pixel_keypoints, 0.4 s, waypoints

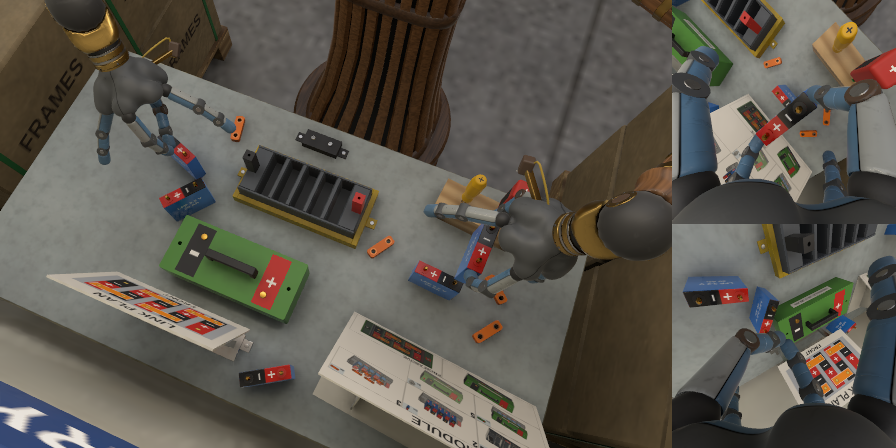R -327 -151 945, 25 66 70, 4 72 -69, 0, tips 0 -10 178, 132 0 168, 0 6 178, -132 0 168. L 255 36 836, -35 12 93, 44 -86 28, 93, tips 0 55 178, 115 0 177, 0 -57 178, -116 0 177. Base. Camera 1897, 0 -31 -95

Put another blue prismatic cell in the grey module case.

R297302512330374514333381514t500502499i500500500m500496498r499500500 L606462551578446540558516546t500467488i500500500m501546481r500500500 B500500500
